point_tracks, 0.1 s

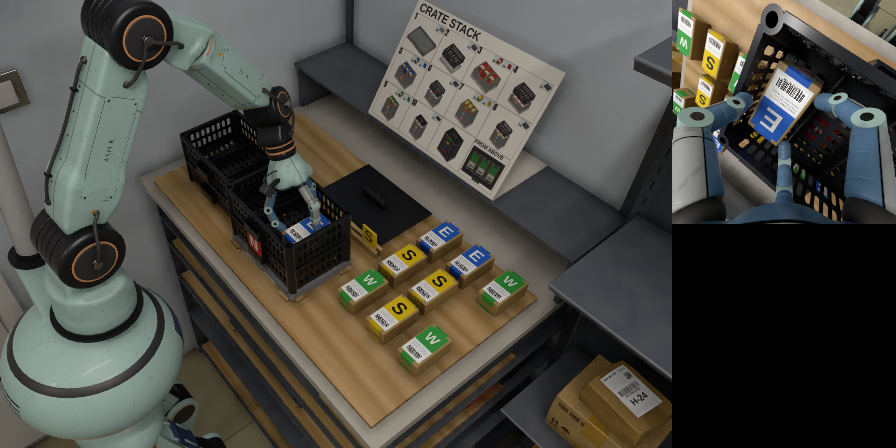R -68 -9 1306, 26 87 43, -57 -22 79, 78, tips 0 -48 147, 40 24 147, -40 24 147. Base. Camera 1091, 0 -70 -71
0: (286.2, 167.3, 1.255)
1: (315.2, 224.1, 1.267)
2: (290.8, 213.9, 1.345)
3: (0.000, -0.048, 0.147)
4: (0.040, 0.024, 0.147)
5: (-0.040, 0.024, 0.147)
base: (0.000, 0.000, 0.000)

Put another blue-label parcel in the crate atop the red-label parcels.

0: (285.4, 160.3, 1.241)
1: (315.0, 217.7, 1.253)
2: (290.3, 208.1, 1.331)
